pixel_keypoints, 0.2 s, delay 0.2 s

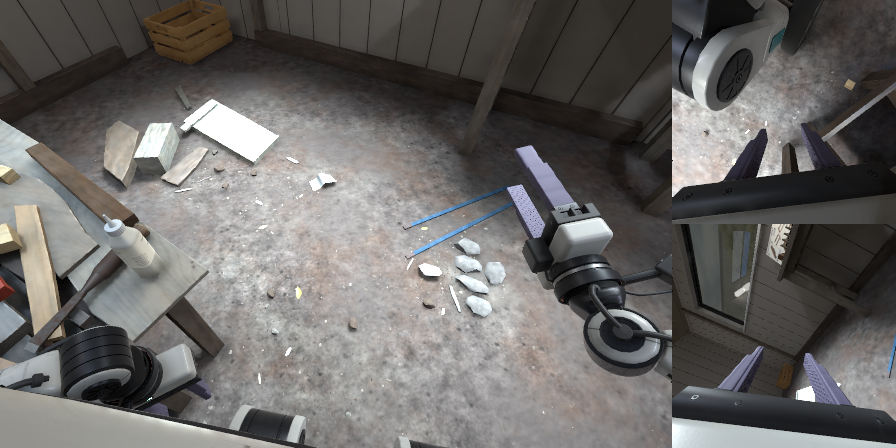R 290 -76 505, -6 -79 61, 27 58 77, 75. L -265 311 562, 0 61 79, -88 38 -29, 62. Base. Head 10 52. Camera 978, 0 -62 -79

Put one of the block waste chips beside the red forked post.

R719519500 L318742500324783500372745500 B500500635
